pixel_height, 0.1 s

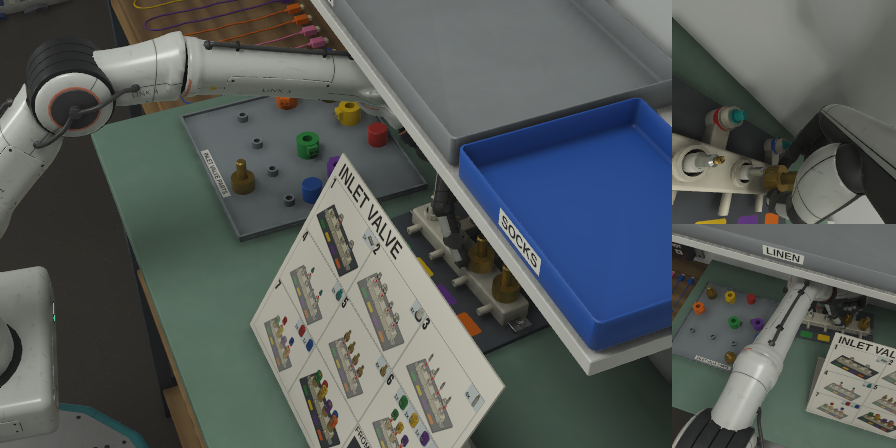R 179 1067 1097, 3 86 -51, 100 -3 1, 16, tips 21 39 177, 22 92 178, 9 62 95, -14 58 85, -30 58 77. Base. Camera 1130, -2 68 74, 100 3 0

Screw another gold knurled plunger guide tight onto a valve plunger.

R482251064505533499485t503519495i503482495m500500496r500501496l500501497 B500500500
